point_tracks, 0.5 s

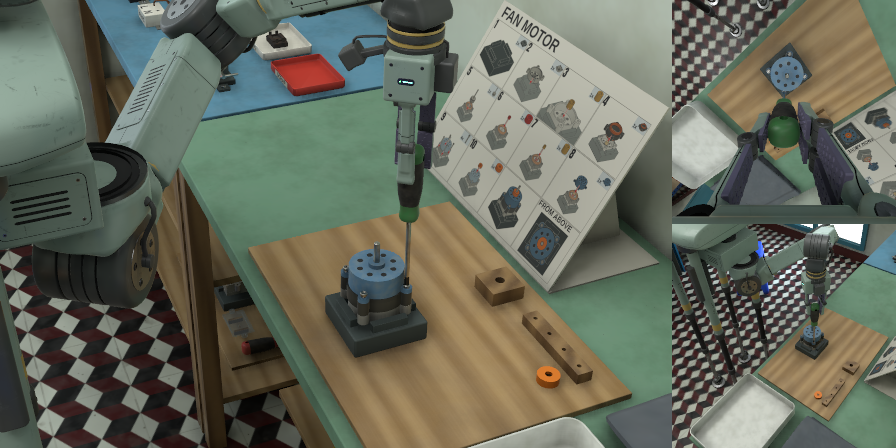R 87 -75 1182, 0 84 55, 28 -53 80, 31. Base. Camera 864, 0 -83 -55
0: (413.2, 65.7, 1.116)
1: (404.2, 169.8, 1.162)
2: (413.6, 149.2, 1.202)
base: (0.000, 0.000, 0.000)

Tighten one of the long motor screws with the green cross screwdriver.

0: (415.1, 60.8, 1.111)
1: (419.3, 163.3, 1.161)
2: (401.4, 147.5, 1.193)
